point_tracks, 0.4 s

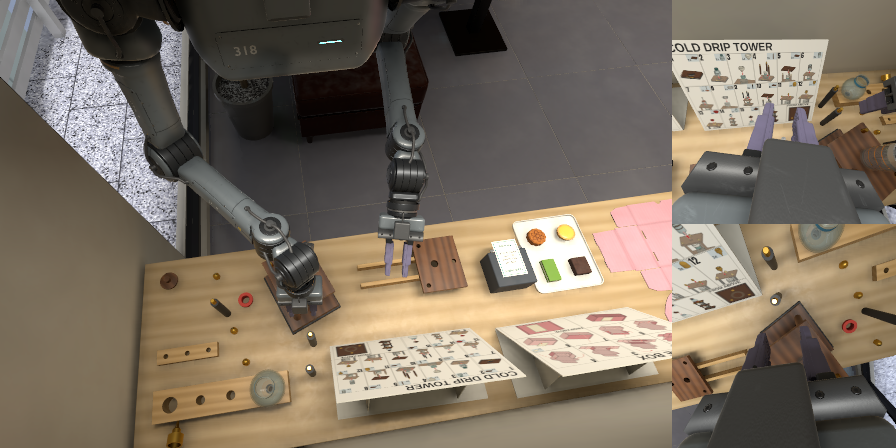R -78 200 897, -1 59 81, -100 2 -3, 40. L 134 101 845, -7 98 19, -99 -9 9, 26. Base. Camera 1164, 0 -43 -90
0: (298.5, 284.7, 0.800)
1: (314.4, 307.6, 0.898)
2: (288.9, 308.2, 0.896)
10: (400.7, 215.5, 0.822)
11: (384.8, 267.8, 0.847)
12: (405.9, 269.8, 0.842)
base: (0.000, 0.000, 0.000)

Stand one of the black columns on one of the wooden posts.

0: (307.0, 305.0, 0.841)
1: (320.4, 329.9, 0.932)
2: (296.2, 327.3, 0.934)
10: (400.7, 215.4, 0.822)
11: (384.7, 267.7, 0.847)
12: (405.8, 269.7, 0.843)
